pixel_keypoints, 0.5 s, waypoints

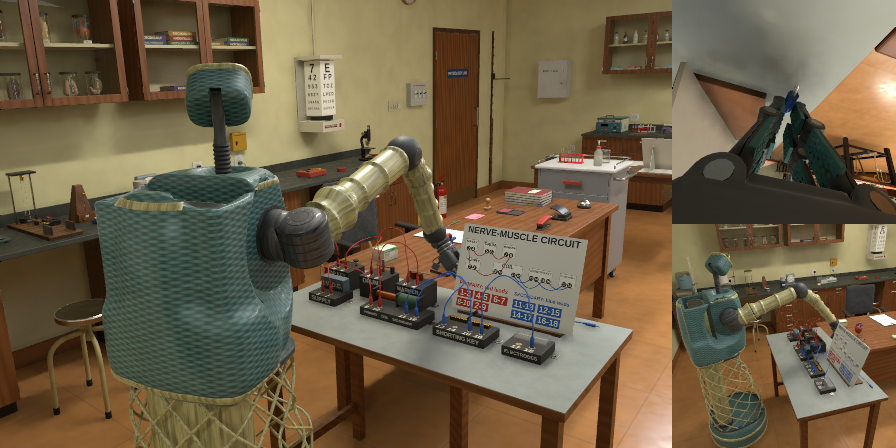R 491 224 2182, 52 83 -22, 65 -21 73, 11. Base. Camera 817, -4 -97 -24

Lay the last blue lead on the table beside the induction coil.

R576494533591535535594532531 B500500500
